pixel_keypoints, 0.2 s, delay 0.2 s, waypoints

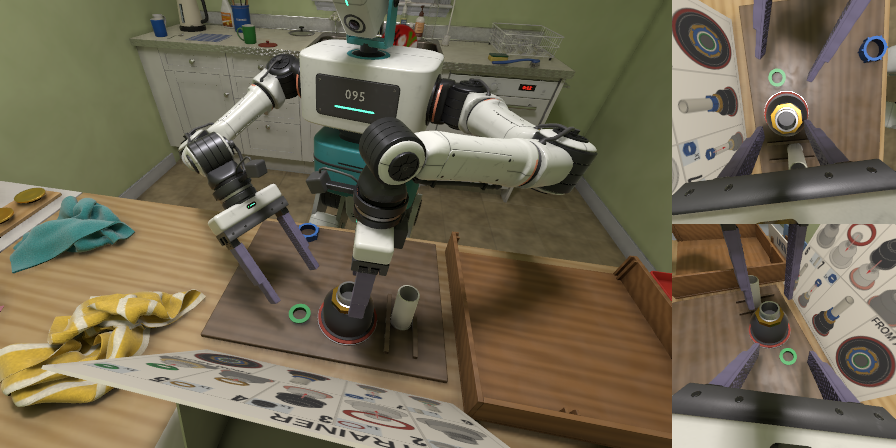R -78 101 567, 51 84 16, -63 50 -59, 89. L 38 110 525, -10 75 66, 13 -65 75, 74. Base. Camera 1357, 3 -75 -66

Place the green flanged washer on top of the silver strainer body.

R420499443470568446436609474 L566515447533564448547635441 B500500500
